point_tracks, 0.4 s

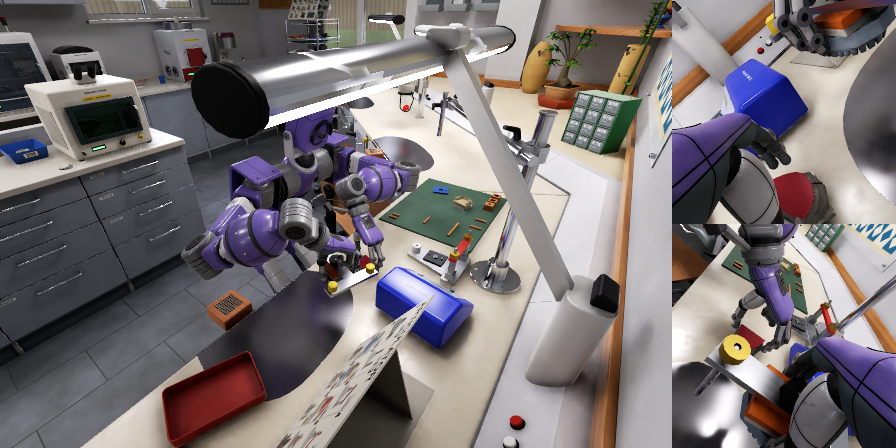R 4 123 834, 3 86 50, 85 -29 44, 59, tips 15 10 124, 24 83 125, 6 86 125, -10 43 56. L 92 106 999, 2 84 55, -56 -44 70, 62, tips 15 -9 124, 24 -83 126, 6 -88 125, -10 -43 56. Base. Camera 690, -2 -84 -54
0: (335.1, 231.1, 0.774)
1: (323.2, 277.0, 0.816)
2: (349.6, 265.9, 0.851)
3: (0.015, 0.010, 0.124)
4: (0.024, 0.083, 0.125)
5: (0.006, 0.086, 0.125)
6: (-0.010, 0.043, 0.056)
10: (366.3, 225.1, 0.933)
11: (356.9, 251.1, 1.028)
12: (373.8, 265.1, 0.970)
13: (0.015, -0.009, 0.124)
14: (0.024, -0.083, 0.126)
15: (0.006, -0.088, 0.125)
16: (-0.010, -0.043, 0.056)
base: (0.000, 0.000, 0.000)

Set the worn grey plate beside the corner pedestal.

0: (335.2, 230.6, 0.773)
1: (325.8, 275.4, 0.819)
2: (347.2, 266.4, 0.848)
3: (0.019, 0.048, 0.115)
4: (0.021, 0.062, 0.122)
5: (0.007, 0.067, 0.122)
10: (384.5, 216.3, 0.948)
11: (377.3, 241.9, 1.046)
12: (387.5, 257.1, 0.981)
14: (0.024, -0.084, 0.126)
15: (0.006, -0.084, 0.125)
16: (-0.010, -0.040, 0.065)
